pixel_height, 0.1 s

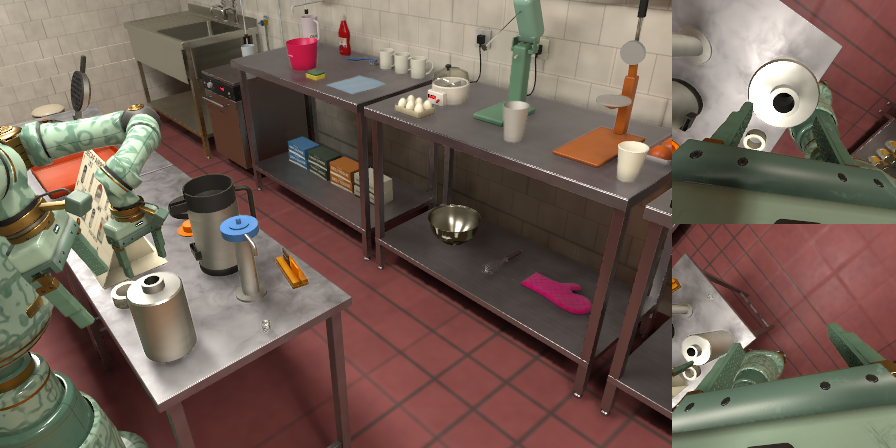R -384 467 620, 32 94 8, 19 1 -98, 110. L -469 674 992, 2 100 0, -59 1 -81, 78. Base. Camera 925, -3 52 85, 100 6 0

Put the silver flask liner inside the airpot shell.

R090290458 L145263245500500500500 B500500500
